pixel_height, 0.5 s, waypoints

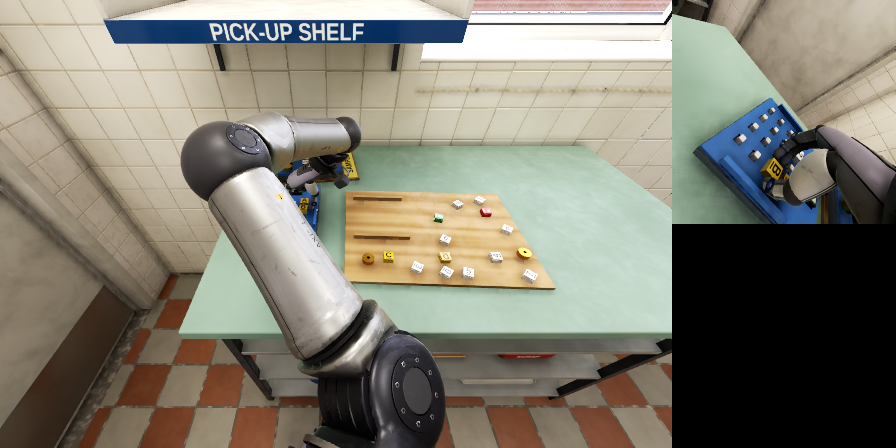R -81 418 485, 0 100 0, -100 0 2, 27, tips 12 19 104, 20 59 106, 6 59 105, -8 35 47. Base. Head -67 45. Camera 463, 0 70 71, 100 0 0

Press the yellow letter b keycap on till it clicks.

R301200062500499500504t500498500i500502500m500502500r500498508 B500500500
